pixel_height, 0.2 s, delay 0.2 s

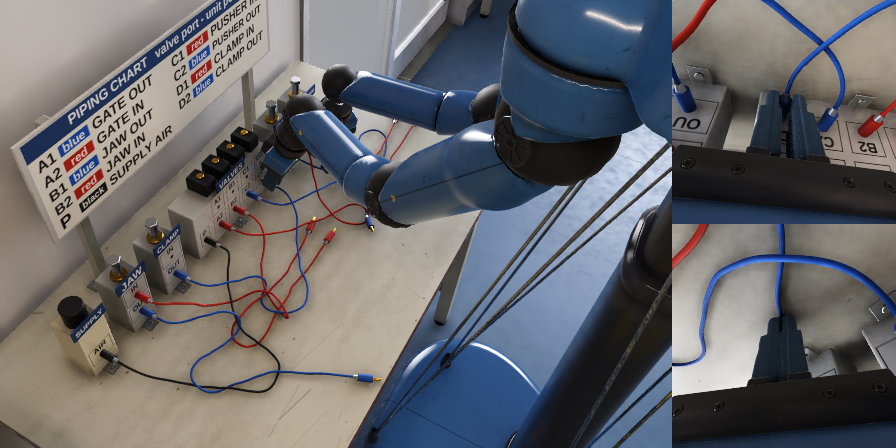R 22 1013 1097, -9 98 19, -90 0 -44, 2. L -92 980 964, -30 94 16, -49 -1 -87, 12. Base. Camera 1030, 3 76 65, 100 -4 0

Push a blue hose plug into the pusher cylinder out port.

R326150015500500500498 L265177050502500501495 B499500500
